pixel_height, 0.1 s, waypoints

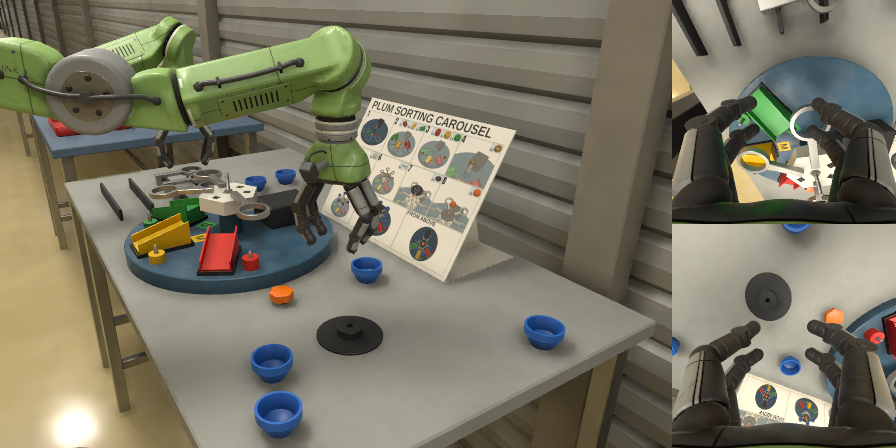R 0 335 756, 0 100 0, -90 0 44, 51, tips 19 -33 147, 18 34 147, -18 34 146, -18 -34 147. L -336 337 1188, 1 100 -3, 95 0 30, 60, tips 18 38 147, 18 -38 147, -18 -38 146, -18 37 146. Base. Camera 489, 0 39 92, 100 0 0

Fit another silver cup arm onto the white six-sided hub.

R336235154500499500499i500500500m500500500r500500500 L185157144500450505499t500500500i500500500m500500500r500500500 B499500500
